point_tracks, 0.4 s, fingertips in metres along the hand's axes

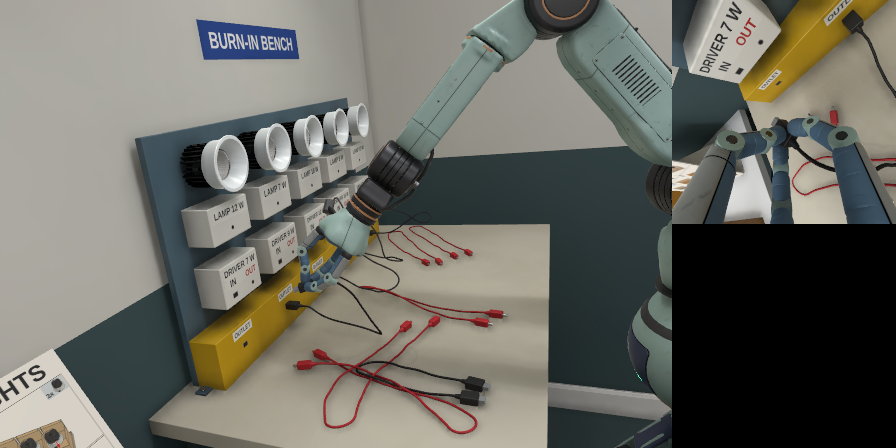R -48 102 883, -59 77 24, 81 57 13, 9, tips 0 -6 143, 15 4 145, -14 4 146. Base. Camera 1298, -13 -95 -27
0: (347.8, 228.0, 0.855)
1: (302.0, 274.9, 0.881)
2: (315.0, 283.7, 0.885)
3 thumb: (0.000, -0.006, 0.143)
4 index: (0.015, 0.004, 0.145)
5 middle: (-0.014, 0.004, 0.146)
base: (0.000, 0.000, 0.000)

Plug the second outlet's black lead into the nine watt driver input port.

0: (369.2, 216.4, 0.897)
1: (326.2, 253.4, 0.953)
2: (338.0, 263.9, 0.952)
3 thumb: (0.000, 0.004, 0.137)
4 index: (-0.016, -0.006, 0.123)
5 middle: (0.019, -0.006, 0.122)
